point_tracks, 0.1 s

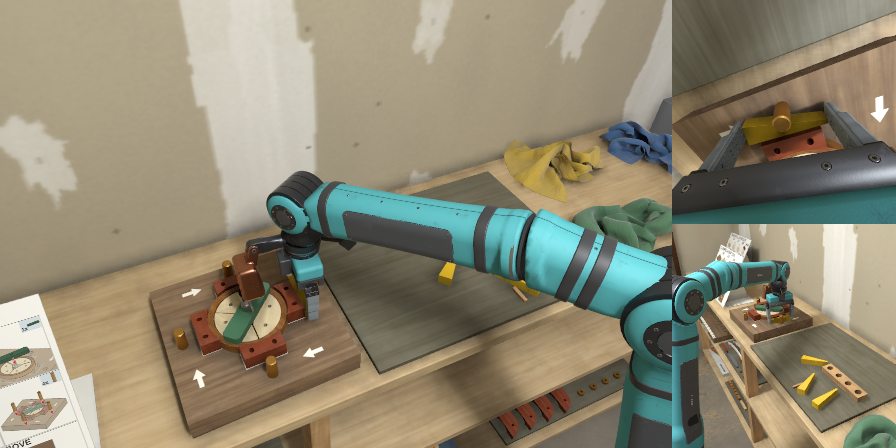R -60 132 1032, 0 75 67, 31 63 -71, 99. Camera 1710, -1 -75 -67
0: (300.7, 246.9, 0.952)
1: (295.5, 270.2, 1.074)
2: (312.3, 315.0, 0.989)

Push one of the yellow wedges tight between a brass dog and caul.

0: (300.7, 248.8, 0.950)
1: (296.2, 273.8, 1.069)
2: (311.8, 314.9, 0.992)
